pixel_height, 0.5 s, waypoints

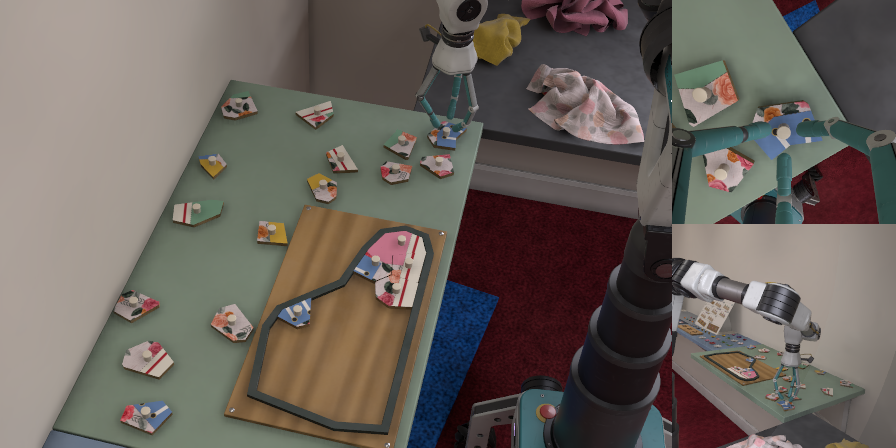R 232 1376 1559, 0 100 0, 98 0 20, 29, tips 0 -21 199, 18 10 199, -18 11 199. Base. Camera 1420, 0 73 68, 100 -1 0

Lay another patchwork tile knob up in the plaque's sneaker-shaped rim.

R446126029500500500495t500503500i496498500m504498500 B500500500
